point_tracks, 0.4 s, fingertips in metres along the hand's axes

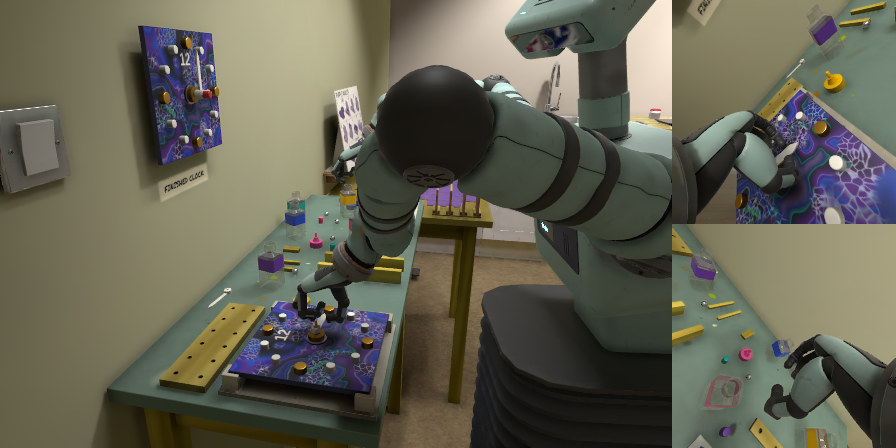R 39 -98 1128, 1 94 34, -99 -3 10, 16, tips 13 19 90, 14 60 91, 5 36 62. L -24 159 724, 1 94 34, 98 6 -19, 7, tips 15 -25 90, 15 -54 92, 6 -37 62. Base. Camera 430, -1 -94 -34
0: (350.8, 135.0, 1.088)
1: (358.0, 183.7, 1.126)
2: (343.5, 183.5, 1.130)
3 thumb: (0.013, 0.019, 0.090)
4 index: (0.014, 0.060, 0.091)
5 middle: (0.005, 0.036, 0.062)
10: (318.5, 253.4, 0.683)
11: (328.3, 323.2, 0.721)
12: (311.7, 321.5, 0.726)
13 thumb: (0.015, -0.025, 0.090)
14 index: (0.015, -0.054, 0.092)
15 middle: (0.006, -0.037, 0.062)
base: (0.000, 0.000, 0.000)

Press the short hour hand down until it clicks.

5 middle: (0.005, 0.037, 0.062)
10: (313.9, 254.1, 0.657)
11: (324.1, 326.9, 0.694)
12: (307.3, 324.8, 0.700)
13 thumb: (0.015, -0.026, 0.090)
